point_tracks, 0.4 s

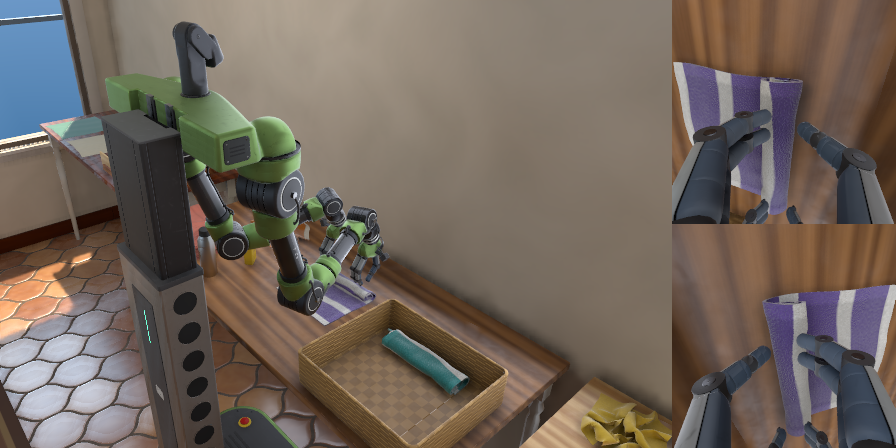R 92 183 1869, -18 92 34, -74 10 -67, 28, tips 0 -23 145, 12 22 147, -12 22 147. L -13 126 1970, -19 92 33, 73 -9 67, 29, tips 0 24 146, 12 -22 147, -12 -22 146. Base. Camera 1920, 1 -88 -48
0: (369.9, 245.0, 1.828)
1: (367.6, 276.5, 1.885)
2: (357.4, 278.8, 1.852)
3: (0.000, -0.023, 0.145)
4: (0.012, 0.022, 0.147)
5: (-0.012, 0.022, 0.147)
10: (337.8, 227.4, 1.930)
11: (336.3, 257.8, 1.986)
12: (326.1, 259.7, 1.953)
13: (0.000, 0.024, 0.146)
14: (0.012, -0.022, 0.147)
15: (-0.012, -0.022, 0.146)
base: (0.000, 0.000, 0.000)

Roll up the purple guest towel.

0: (371.9, 245.2, 1.835)
1: (368.1, 277.2, 1.888)
2: (358.1, 278.8, 1.854)
4: (0.012, 0.022, 0.146)
10: (339.7, 227.4, 1.937)
11: (336.6, 258.3, 1.989)
12: (326.6, 259.5, 1.955)
